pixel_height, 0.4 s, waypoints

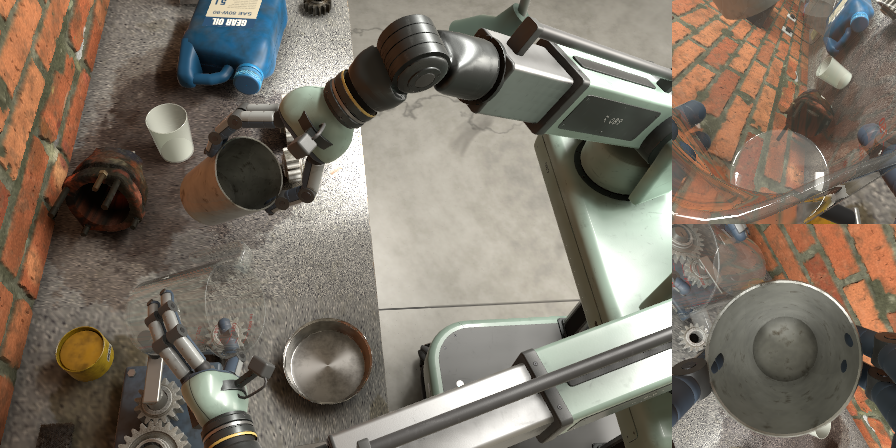R -106 566 439, -76 64 -13, -62 -65 43, 81, tips 0 -50 145, 12 48 146, -12 47 147. L -181 709 315, -37 8 93, 50 86 12, 102, tips 0 60 146, 12 -60 147, -12 -59 147. Camera 996, 0 84 54, 100 0 0

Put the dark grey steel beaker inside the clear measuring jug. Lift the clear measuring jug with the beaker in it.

R307222440521474523485t500531495i500474497m500475497 L166344313500504519486t500469499i500526501m500526501
